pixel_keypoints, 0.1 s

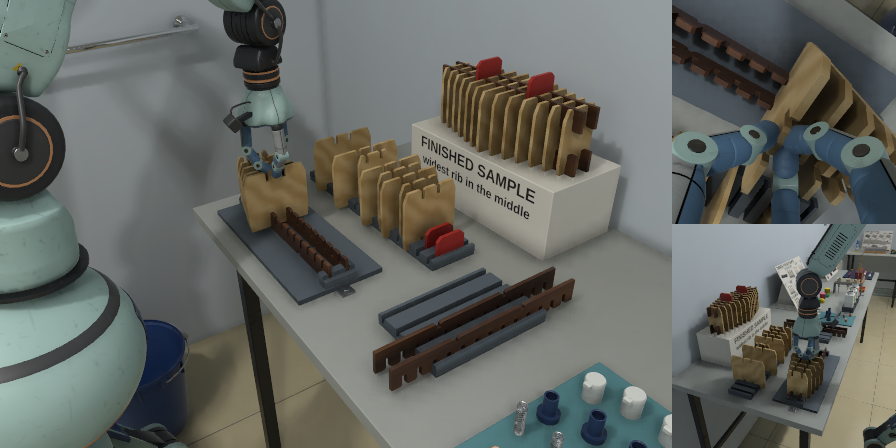R -111 -99 1054, 6 86 50, -51 -40 76, 1, tips 0 -12 146, 5 4 144, -5 4 145. Base. Camera 579, -5 -86 -52

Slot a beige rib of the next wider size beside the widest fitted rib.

R428320501441422496432413506t500521487i479486484m523485481
